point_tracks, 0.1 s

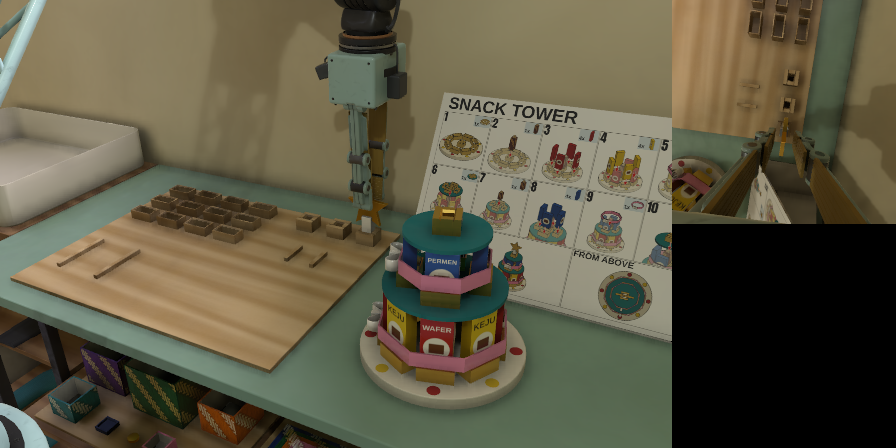R 57 -58 1090, 3 89 45, 49 -41 77, 35. Camera 551, -4 -89 -45
0: (367.4, 121.9, 1.036)
1: (360.7, 195.4, 1.069)
2: (375.0, 183.5, 1.111)

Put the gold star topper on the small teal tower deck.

0: (367.4, 137.1, 1.047)
1: (361.0, 209.3, 1.080)
2: (375.2, 196.9, 1.123)
